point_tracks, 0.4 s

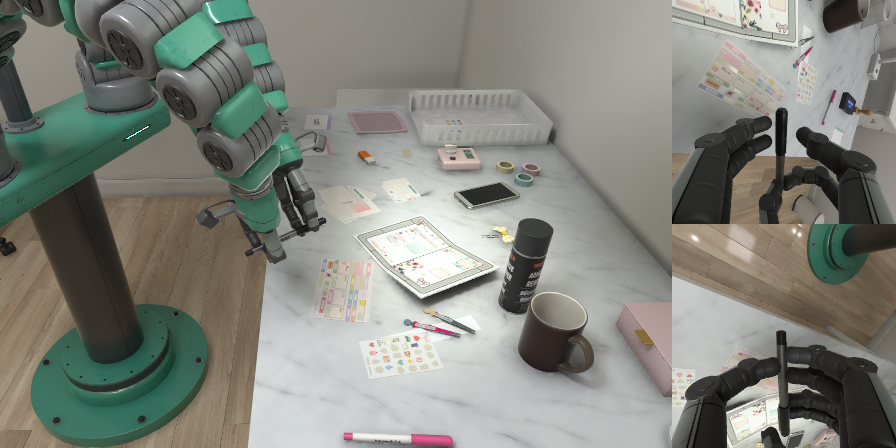R -112 36 806, 2 61 79, -51 -68 53, 2, tips 0 -12 129, 12 8 130, -12 8 131. L -44 -2 823, 38 93 4, 29 -8 -95, 26, tips 0 22 145, 12 -21 147, -12 -21 147. Camera 1364, 1 -82 -58
0: (253.6, 197.2, 0.711)
1: (267.8, 250.8, 0.800)
2: (261.6, 241.0, 0.812)
3: (0.000, -0.012, 0.129)
4: (0.012, 0.008, 0.130)
5: (-0.012, 0.008, 0.131)
10: (279.7, 153.5, 0.818)
11: (311.3, 220.9, 0.801)
12: (304.4, 223.1, 0.845)
13: (0.000, 0.022, 0.145)
14: (0.012, -0.021, 0.147)
15: (-0.012, -0.021, 0.147)

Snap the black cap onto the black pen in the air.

0: (253.4, 197.3, 0.711)
1: (267.3, 250.4, 0.801)
2: (261.8, 241.6, 0.811)
3: (0.000, 0.004, 0.118)
4: (0.012, -0.006, 0.121)
5: (-0.012, -0.006, 0.120)
10: (282.5, 152.9, 0.823)
11: (314.3, 219.7, 0.807)
12: (306.5, 222.2, 0.850)
13: (0.000, 0.023, 0.145)
